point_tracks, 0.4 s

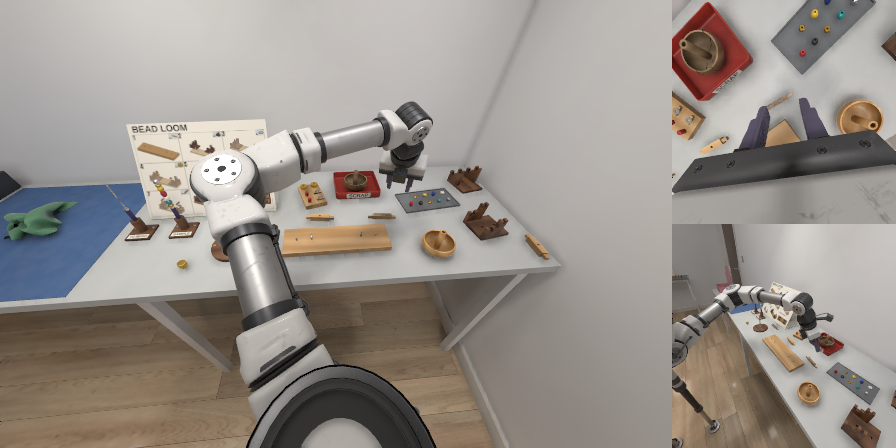R 183 -112 656, 14 40 90, 94 23 -25, 42. Camera 519, 0 -72 -69
0: (403.0, 157.3, 0.548)
1: (387.0, 182.6, 0.664)
2: (408.4, 186.7, 0.648)

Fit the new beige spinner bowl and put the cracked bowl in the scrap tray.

0: (435.5, 174.8, 0.491)
1: (414.3, 200.1, 0.607)
2: (438.2, 206.9, 0.586)
